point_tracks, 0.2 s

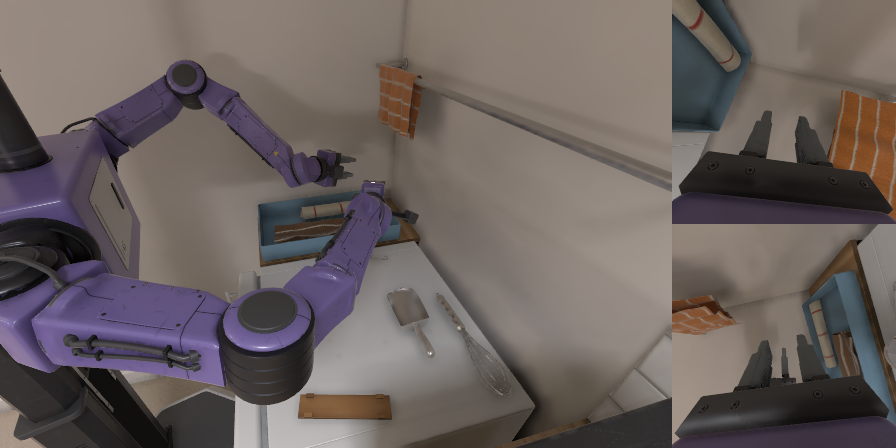R 103 -79 794, 20 -31 93, -3 94 33, 36. L 39 -172 933, 66 -18 73, 16 -92 -37, 35. Base. Camera 644, -2 -82 -57
0: (370.6, 204.4, 0.683)
1: (375.9, 181.4, 0.785)
2: (374.4, 202.9, 0.803)
10: (320.3, 167.7, 0.846)
11: (349.4, 156.8, 0.923)
12: (346.3, 174.7, 0.943)
base: (0.000, 0.000, 0.000)

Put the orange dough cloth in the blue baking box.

0: (371.1, 201.5, 0.703)
1: (376.9, 174.0, 0.795)
2: (375.5, 194.5, 0.820)
10: (323.9, 164.5, 0.878)
11: (353.6, 149.4, 0.941)
12: (351.7, 166.7, 0.967)
base: (0.000, 0.000, -0.001)
